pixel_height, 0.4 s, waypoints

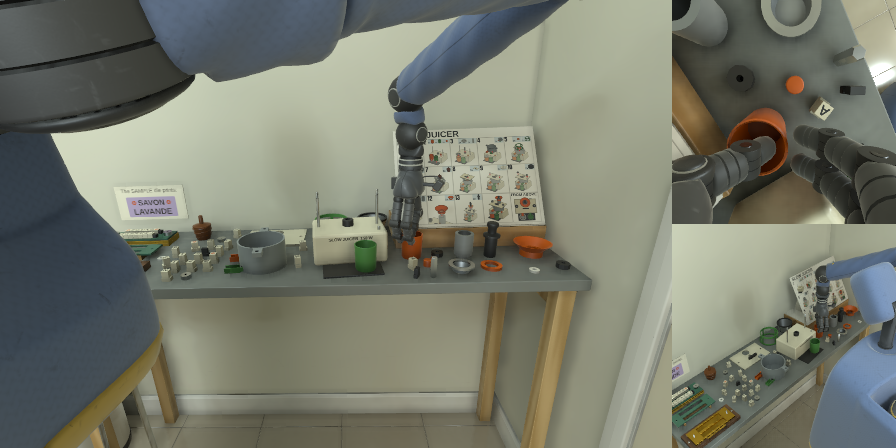R 181 351 895, 0 100 0, -55 0 -84, 15, tips 0 -19 177, 15 18 178, -15 18 178. Base. Camera 426, -1 33 94, 100 4 0

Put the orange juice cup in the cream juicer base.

R407237066500500500501t500500500i500500500m500500500 B500500500
